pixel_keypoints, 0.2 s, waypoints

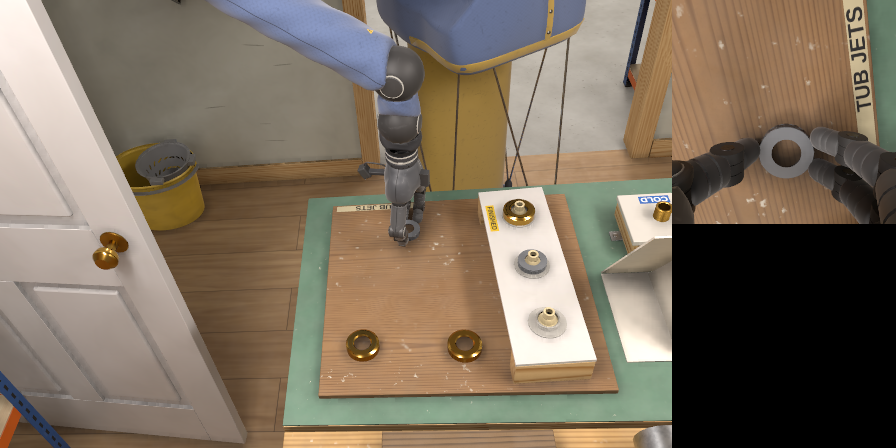R 143 3 1331, 12 69 71, 30 -71 64, 43, tips 0 -33 177, 15 32 178, -15 33 178. Base. Camera 1880, -13 -69 -71

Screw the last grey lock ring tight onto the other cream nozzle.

R566437501566514505571490497t500506498i500496499m500496499 B500500500
